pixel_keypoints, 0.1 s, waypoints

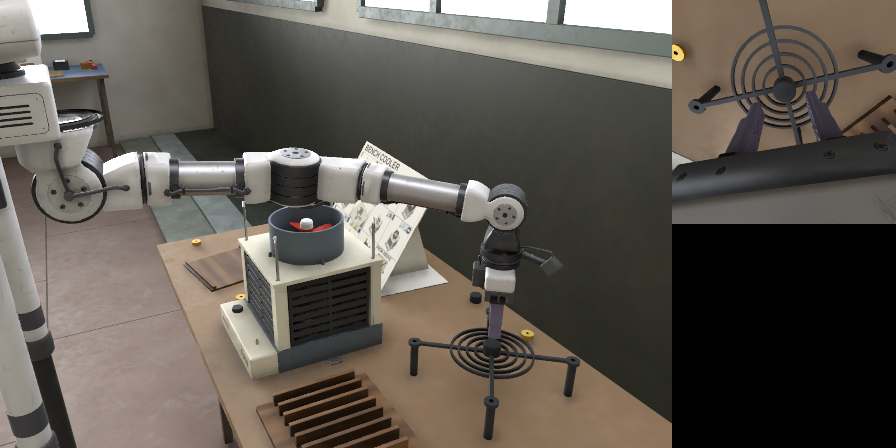R 286 177 1062, 2 92 40, -24 39 -89, 49. Base. Camera 725, -2 -92 -40

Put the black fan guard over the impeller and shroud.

R661575509 B500500500
